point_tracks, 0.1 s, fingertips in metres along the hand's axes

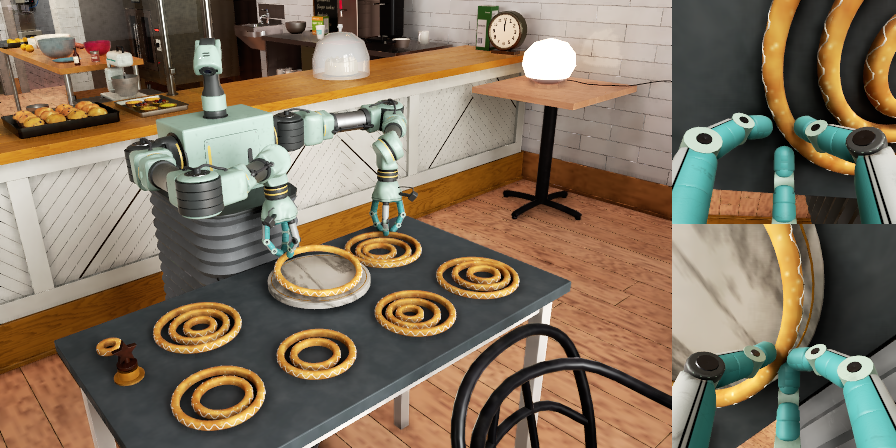R -133 71 1595, 11 94 33, -77 -13 62, 7, tips 0 -16 146, 8 7 144, -4 7 143. L 150 15 1820, 1 95 30, -17 30 -94, 22, tips 0 18 147, 17 -10 147, -17 -9 147. Base. Camera 759, -3 -92 -40
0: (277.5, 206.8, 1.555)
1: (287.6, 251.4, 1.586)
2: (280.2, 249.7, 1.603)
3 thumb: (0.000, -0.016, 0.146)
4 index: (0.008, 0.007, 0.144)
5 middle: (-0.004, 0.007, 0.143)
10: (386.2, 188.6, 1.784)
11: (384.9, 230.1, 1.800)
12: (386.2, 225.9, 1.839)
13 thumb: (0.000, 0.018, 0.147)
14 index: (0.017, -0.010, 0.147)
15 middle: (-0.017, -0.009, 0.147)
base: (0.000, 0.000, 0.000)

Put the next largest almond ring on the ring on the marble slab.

0: (277.1, 214.7, 1.562)
1: (286.4, 258.6, 1.596)
2: (280.9, 257.4, 1.608)
3 thumb: (0.000, 0.004, 0.135)
4 index: (-0.009, -0.005, 0.131)
5 middle: (0.010, -0.006, 0.131)
10: (385.9, 190.3, 1.787)
11: (384.7, 231.4, 1.806)
12: (385.8, 227.8, 1.839)
13 thumb: (0.000, 0.017, 0.147)
14 index: (0.013, -0.007, 0.147)
15 middle: (-0.013, -0.007, 0.147)
